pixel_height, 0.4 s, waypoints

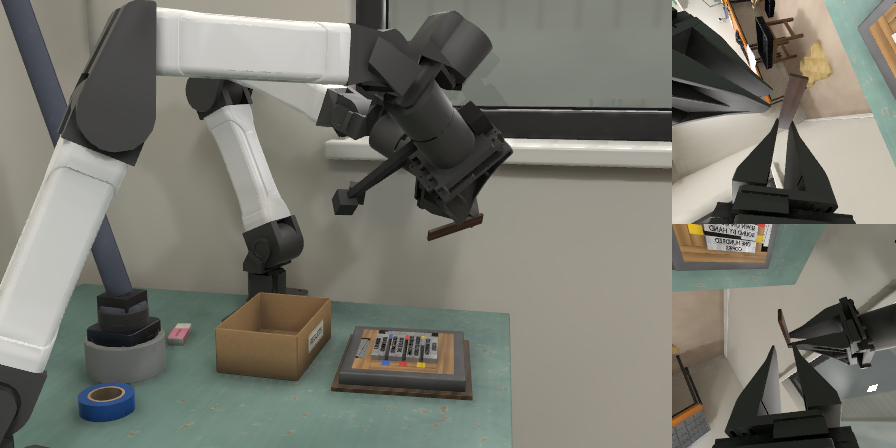R 141 167 866, 53 60 60, -39 -46 80, 22. L 166 179 904, 68 40 -61, 2 83 56, 15. Camera 379, 0 21 98, 100 0 0

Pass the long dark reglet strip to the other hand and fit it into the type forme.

R456220199505500501500 L467215200500500500497
